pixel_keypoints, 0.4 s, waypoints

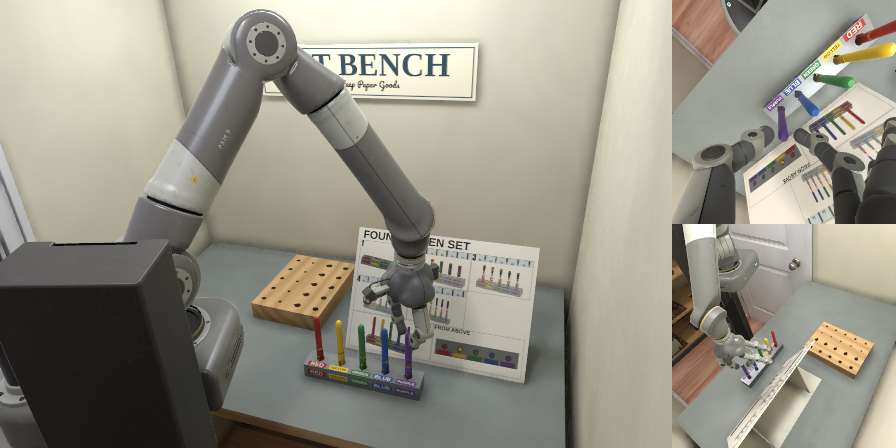R 151 227 1111, 5 86 50, -41 -44 80, 25, tips 0 -25 176, 30 124 157, 0 23 178, -30 124 157. Base. Camera 875, -6 -89 -45

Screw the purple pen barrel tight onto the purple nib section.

R571593502576670505565654498t500500500m500500500r500500500 B500500500
